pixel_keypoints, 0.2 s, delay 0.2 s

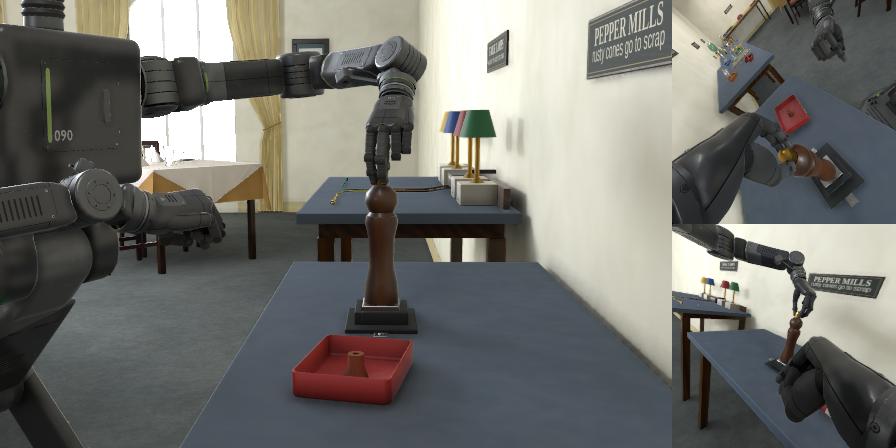R -202 30 1133, 23 65 72, 80 -55 24, 0, tips 21 44 80, 17 48 124, 6 43 75, -10 41 66, -22 39 60. L 76 -82 1255, 1 99 14, 26 -14 96, 17, tips 15 -31 125, 24 -62 125, 6 -63 126, -10 -42 56, -22 -41 51. Base. Camera 355, -1 -99 -14

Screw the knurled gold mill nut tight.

R339449499363534499374523499t500500500i499500500m500500500r500500500l500500500 L544319499544425502544429497t500503500i500497500m500498500r500501500l501501501 B500500500
